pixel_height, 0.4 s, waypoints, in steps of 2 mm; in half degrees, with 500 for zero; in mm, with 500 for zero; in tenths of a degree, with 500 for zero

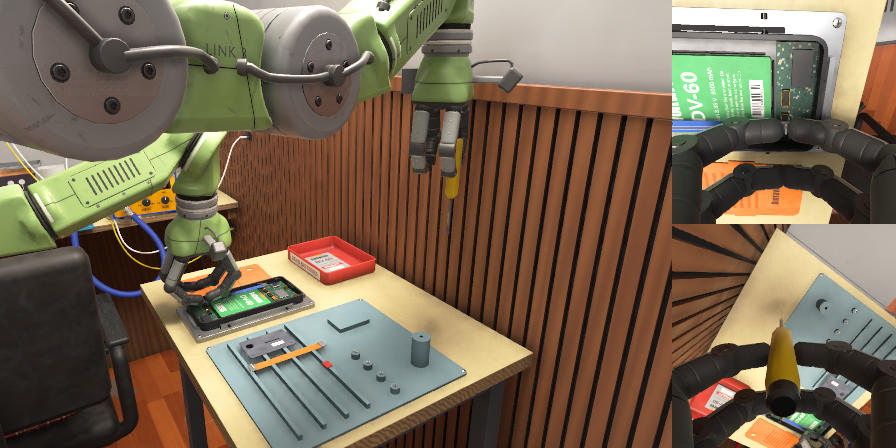R 134 157 630, 0 100 0, -38 0 -93, 11, tips 19 -14 130, 18 13 131, -18 6 130, -18 -6 130. L -217 373 700, -8 99 9, -84 -2 -54, 2, tips 19 10 131, 18 -9 131, -18 -5 129, -18 5 129. Base. Camera 1218, 0 34 94, 100 0 0

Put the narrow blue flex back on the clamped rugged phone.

R437174531500500500489t499508496i504486492m500489492r500511493 L200298421498500500498t500486490i500520486m500516488r500484488 B500500500
